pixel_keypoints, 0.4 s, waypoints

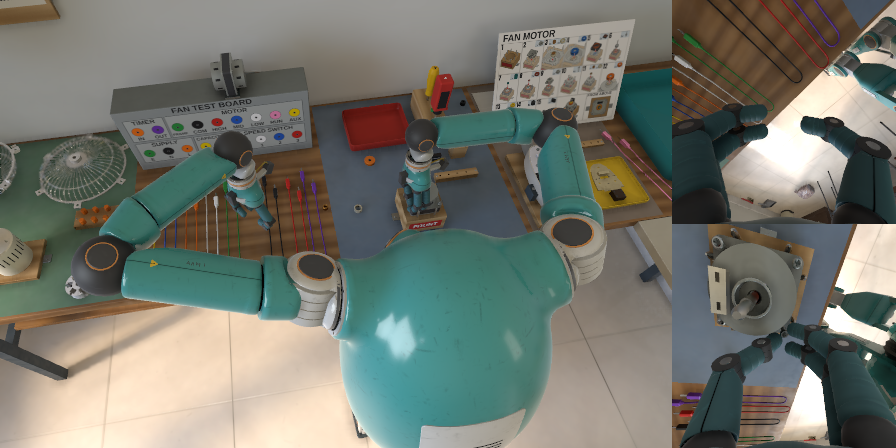R 201 -53 1151, 6 60 80, 40 72 -57, 3, tips 0 -11 146, 12 12 147, -12 8 146. L -190 -14 1025, 1 53 85, 76 55 -36, 32, tips 0 25 130, 12 -24 131, -12 -24 131. Base. Camera 1068, -1 -52 -85

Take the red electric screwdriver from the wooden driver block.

R579421500572462502578475497t500495500i500503500m500506501 L409444500427500499410480501t500500500i500500501m500500500 B500500500
